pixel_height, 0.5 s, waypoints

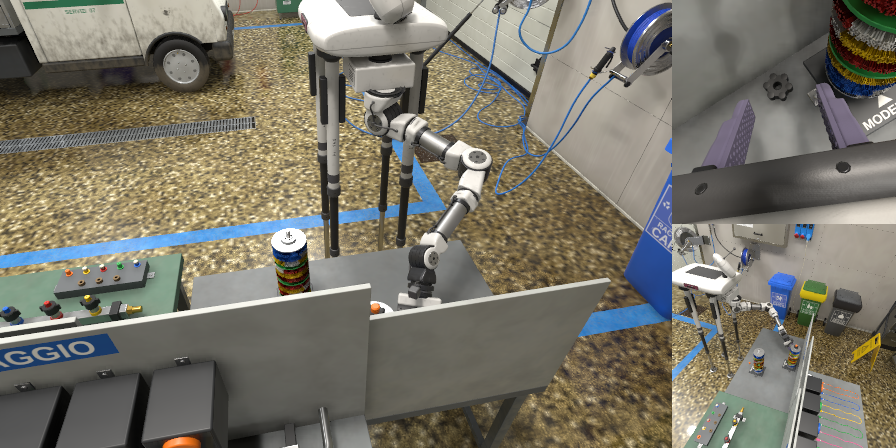R 189 951 637, -14 69 -71, -98 0 19, 56. Base. Camera 1079, -1 65 76, 100 2 0

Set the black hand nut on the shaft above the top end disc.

R417376058502500499500 B500500500
